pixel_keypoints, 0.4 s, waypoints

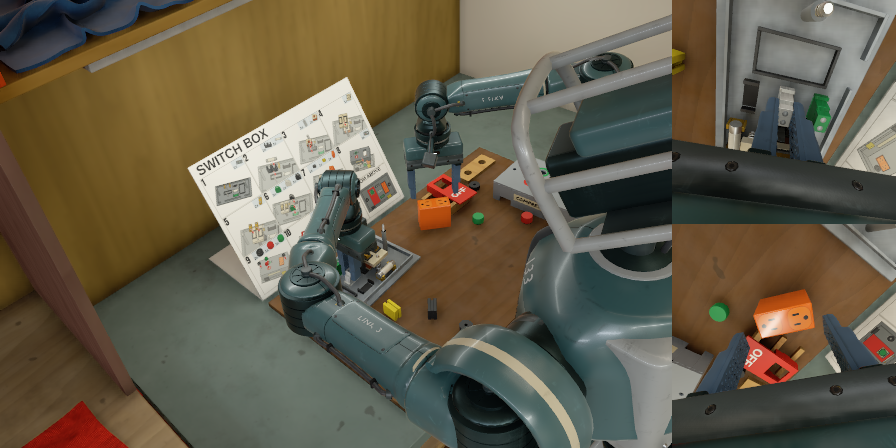R 202 -72 1366, 12 75 65, -99 13 3, 76. L 30 93 1305, 11 76 64, -74 -37 56, 12. Base. Camera 957, -12 -76 -64

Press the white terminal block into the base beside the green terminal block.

R595374501619442501573451501 L509515514510579511520587514 B500500500
